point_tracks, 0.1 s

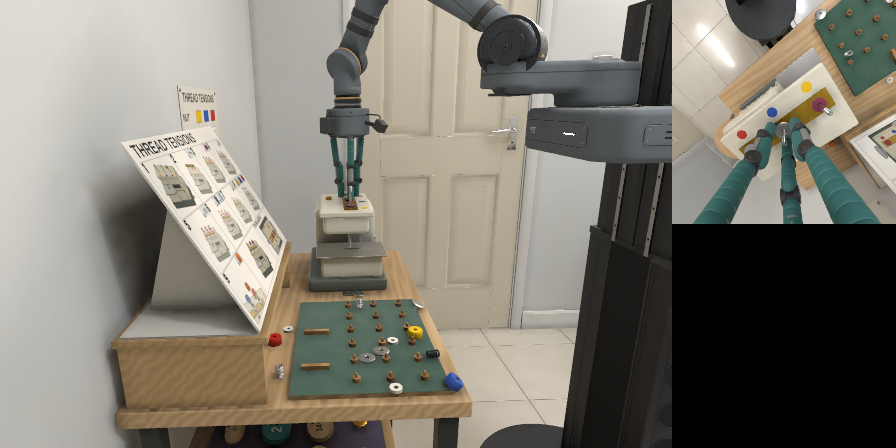R 32 -77 1060, 2 96 26, 12 26 -96, 26. Base. Camera 413, -2 -96 -26
0: (347.4, 141.5, 1.029)
1: (346.8, 189.6, 1.082)
2: (349.6, 193.2, 1.038)
base: (0.000, 0.000, 0.000)

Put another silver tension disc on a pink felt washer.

0: (347.6, 142.4, 1.029)
1: (347.1, 190.8, 1.079)
2: (349.4, 193.7, 1.043)
